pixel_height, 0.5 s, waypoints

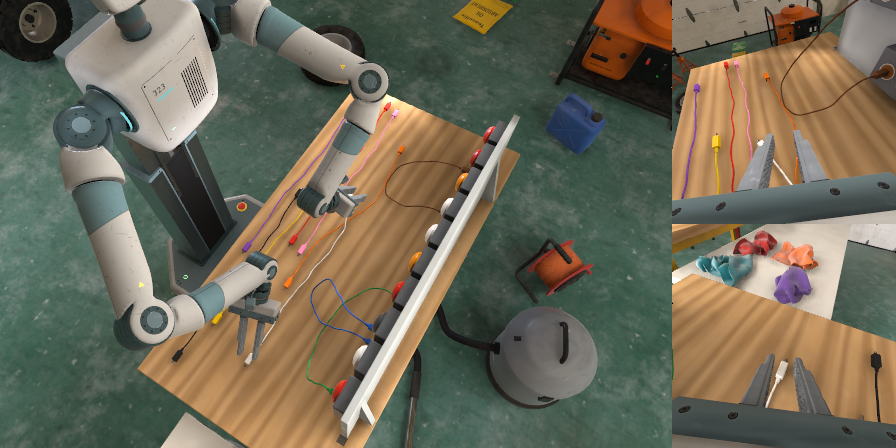R -267 1393 329, -20 71 -68, -96 0 28, 32. L 43 1351 809, 48 71 51, 73 0 -69, 32. Base. Camera 1446, -2 89 46, 100 2 0

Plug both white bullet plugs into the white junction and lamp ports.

R247351054 L353193056501482500500
